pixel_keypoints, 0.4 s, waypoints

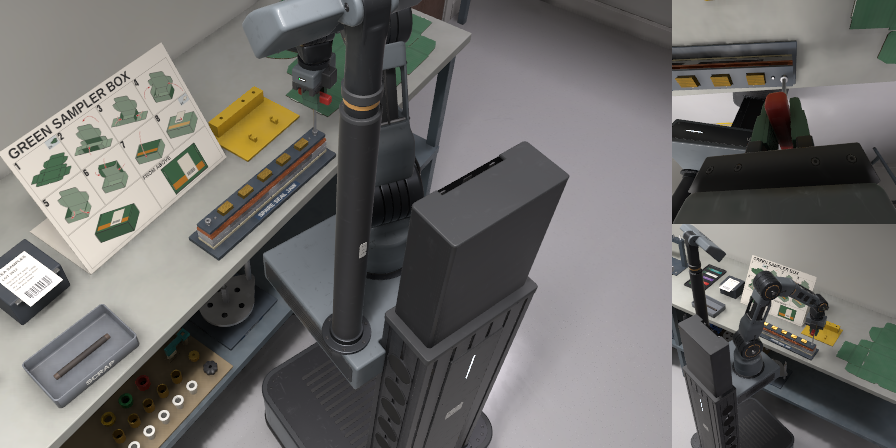R -48 -276 1512, -2 64 77, 50 -66 56, 17. Base. Camera 1168, 2 -63 -77

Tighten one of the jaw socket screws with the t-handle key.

R477242497475314500479306494 B500500500
